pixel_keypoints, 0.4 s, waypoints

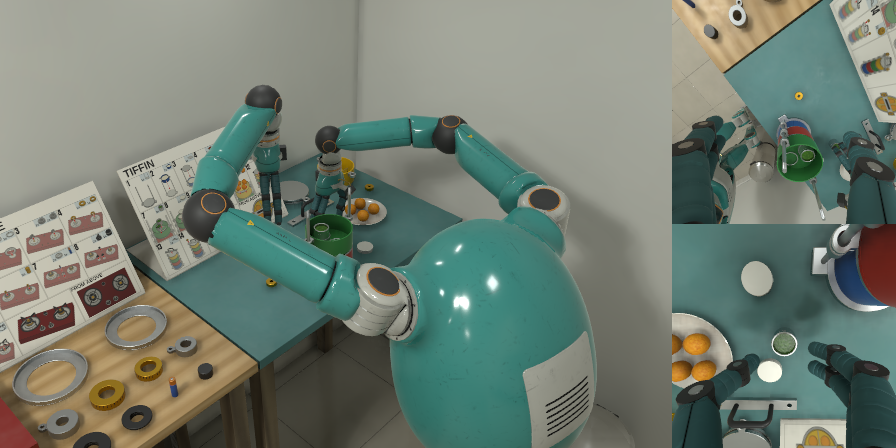R -14 -16 1799, 1 82 57, -65 44 -62, 53, tips 0 -36 146, 12 34 147, -12 34 147. L -148 -53 1482, -1 82 57, -19 -57 80, 126, tips 0 75 146, 12 -74 147, -12 -74 147. Base. Camera 1945, 0 -82 -57

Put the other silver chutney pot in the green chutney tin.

R494454514504500514485520512t500500500i500500500m500500500 L430392500t500499500i500501500m500500500 B500500500
